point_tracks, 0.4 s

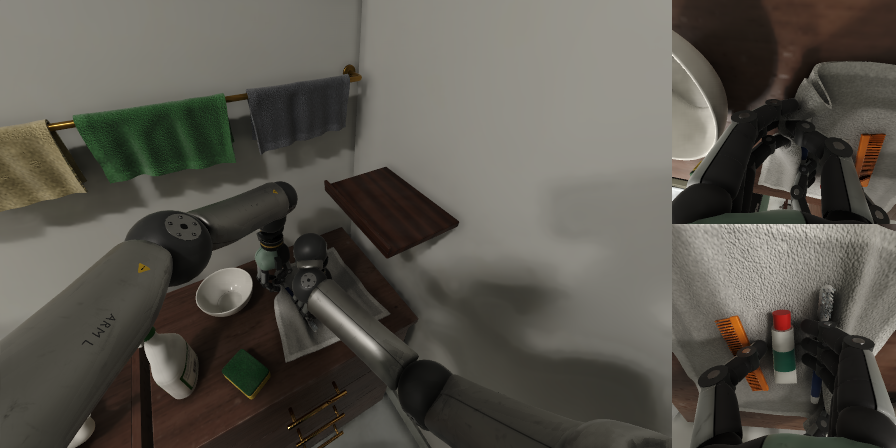R -52 223 772, 2 71 71, -80 43 -41, 39, tips 0 -29 145, 23 27 146, 0 28 147, -23 28 147. L -180 172 805, -9 81 58, 87 -22 44, 2, tips 0 10 144, 23 6 143, 0 -10 148, -23 2 144. Base. Head -8 42. Camera 706, 0 -74 -67
0: (313.4, 278.2, 0.688)
1: (325.1, 296.6, 0.785)
2: (307.6, 308.1, 0.760)
3: (0.000, -0.029, 0.145)
4: (0.023, 0.027, 0.146)
5: (0.000, 0.028, 0.147)
6: (-0.023, 0.028, 0.147)
10: (271.5, 250.9, 0.735)
11: (277.0, 280.5, 0.810)
12: (269.7, 282.9, 0.800)
13: (0.000, 0.010, 0.144)
14: (0.023, 0.006, 0.143)
15: (0.000, -0.010, 0.148)
16: (-0.023, 0.002, 0.144)
base: (0.000, 0.000, 0.000)
head: (-0.140, 0.732)

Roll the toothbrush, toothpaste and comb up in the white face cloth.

0: (314.1, 277.2, 0.688)
1: (324.1, 296.9, 0.783)
2: (309.2, 306.8, 0.762)
3: (0.000, -0.024, 0.145)
4: (0.023, 0.022, 0.146)
5: (0.000, 0.022, 0.147)
6: (-0.023, 0.023, 0.147)
10: (271.6, 250.9, 0.735)
11: (276.7, 280.6, 0.809)
12: (270.1, 282.8, 0.801)
13: (0.000, -0.002, 0.138)
14: (0.023, 0.008, 0.143)
15: (0.000, 0.001, 0.143)
16: (-0.023, 0.003, 0.143)
